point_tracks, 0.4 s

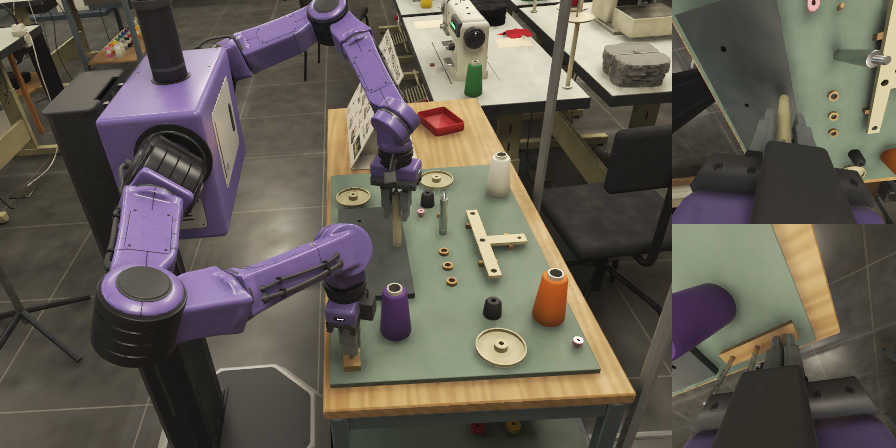R 26 209 980, 8 82 57, -25 57 -78, 7. L 129 -26 1201, 8 82 57, 92 16 -35, 28. Base. Camera 1589, -8 -82 -57
0: (345.1, 291.6, 0.911)
1: (351.7, 337.7, 0.990)
2: (348.1, 349.2, 0.969)
10: (394.8, 161.3, 1.132)
11: (406.7, 212.8, 1.192)
12: (384.8, 209.3, 1.209)
base: (0.000, 0.000, 0.000)

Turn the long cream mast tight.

0: (345.0, 291.7, 0.911)
1: (351.3, 339.2, 0.988)
2: (348.6, 347.7, 0.972)
10: (394.4, 161.2, 1.133)
11: (404.3, 206.8, 1.212)
12: (386.8, 215.3, 1.190)
